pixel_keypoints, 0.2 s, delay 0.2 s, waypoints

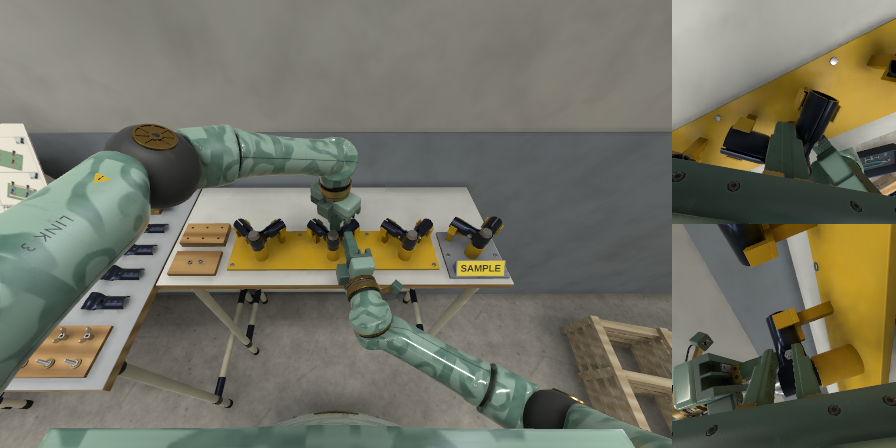R 29 40 624, -19 -70 69, -10 71 70, 19. L -2 7 649, 0 63 78, 78 49 -40, 0. Base. Head 0 50. Camera 586, 0 -64 -77

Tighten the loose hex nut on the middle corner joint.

R525589482513518488511531481 L498453497502507496496501496 B500500500
